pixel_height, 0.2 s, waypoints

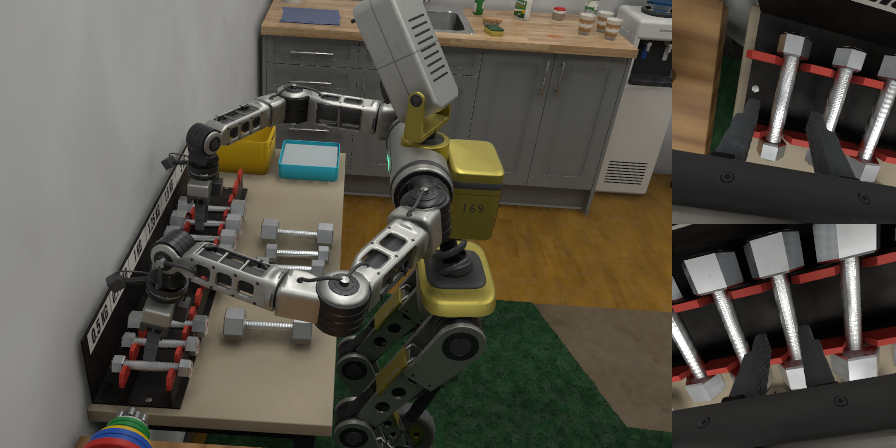R -272 833 1370, -7 100 -2, 3 2 100, 28. L -283 832 936, -24 97 1, 3 0 100, 46. Base. Camera 942, 3 52 86, 100 -5 0

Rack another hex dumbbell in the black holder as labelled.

R212223123486500501494 L175337129500495498500 B500500500
